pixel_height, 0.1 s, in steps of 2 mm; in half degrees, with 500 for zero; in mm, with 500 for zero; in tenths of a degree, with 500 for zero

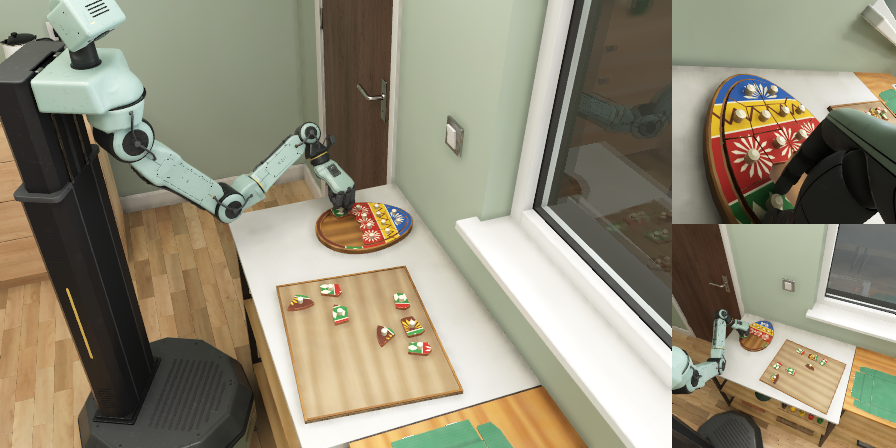R -3 1232 1723, 0 100 0, 73 0 -69, 9, tips 19 35 148, 21 73 150, 9 54 76, -13 52 67. Base. Camera 2025, -1 60 80, 100 2 0

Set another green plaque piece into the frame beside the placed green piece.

R341206396500500500501t500500500i499502500m500497505r500497507 B500500500
